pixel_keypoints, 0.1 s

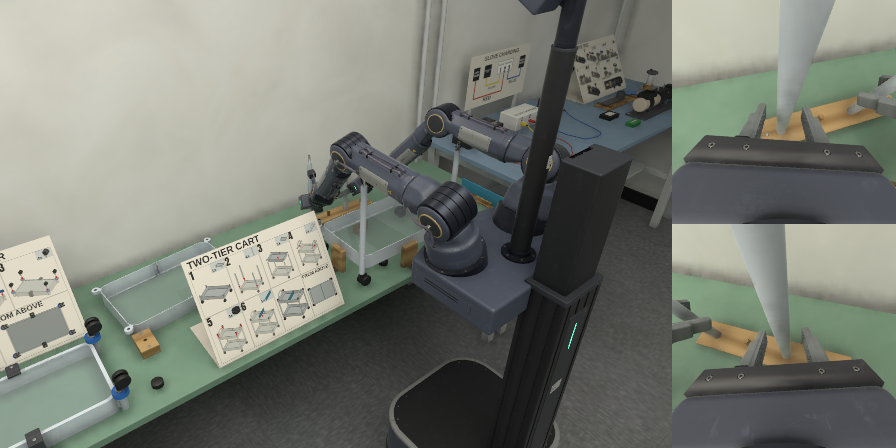R 32 -124 2024, -65 30 70, 54 -46 70, 50. L -93 -71 1945, -23 13 97, 95 -17 25, 50. Base. Camera 1791, -1 -84 -55

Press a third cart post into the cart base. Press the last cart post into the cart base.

R529434500505453507509448493 L480461500478468497470471503 B500500500
